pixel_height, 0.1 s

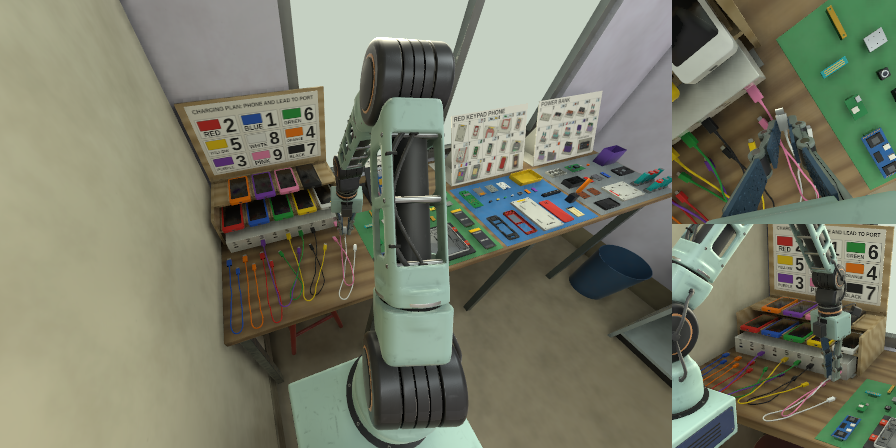R 32 647 570, 0 100 8, 100 0 0, 15. Base. Camera 708, 0 74 68, 100 0 0

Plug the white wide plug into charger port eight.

R337228061500485500492
